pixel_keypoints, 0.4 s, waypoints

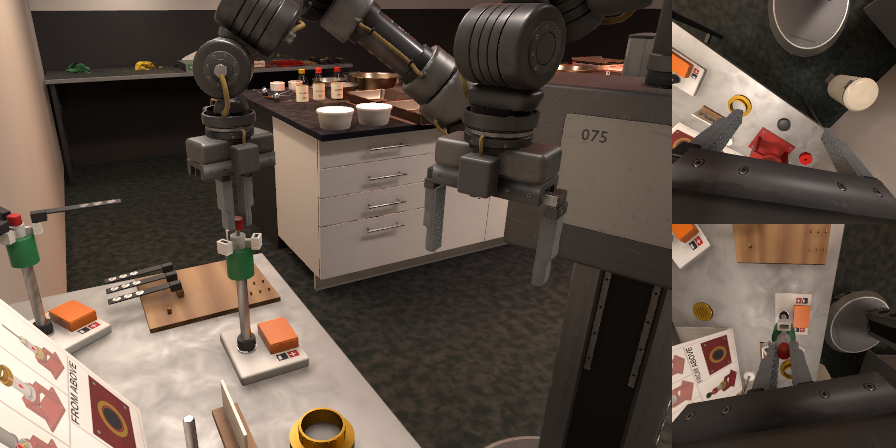R -141 -8 742, 0 92 39, 76 -25 60, 16. L 156 32 548, 0 92 39, 76 25 -60, 110. Base. Camera 522, 0 -92 -39

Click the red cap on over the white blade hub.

R394381508395505514407500500 L659377500 B500500500
